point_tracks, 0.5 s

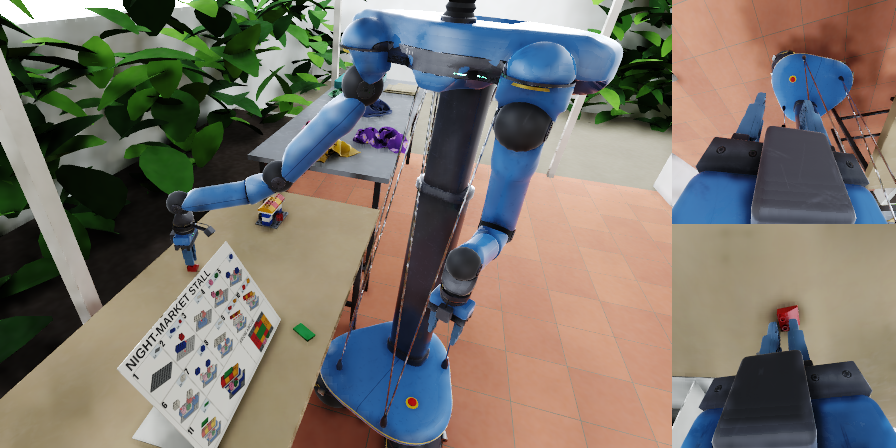R -496 121 1318, -5 83 55, -1 -55 83, 16. L 271 274 977, -5 83 55, -76 -39 52, 50. Base. Camera 898, 5 -83 -55
0: (183.9, 229.5, 1.252)
1: (188.2, 261.8, 1.303)
2: (191.3, 255.3, 1.332)
10: (452.4, 296.7, 0.911)
11: (430.0, 324.0, 0.995)
12: (455.0, 338.7, 0.958)
base: (0.000, 0.000, 0.000)

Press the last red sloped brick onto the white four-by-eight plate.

0: (184.7, 233.7, 1.261)
1: (188.9, 265.6, 1.312)
2: (192.0, 259.0, 1.342)
10: (452.3, 296.6, 0.911)
11: (429.9, 324.0, 0.995)
12: (454.9, 338.7, 0.959)
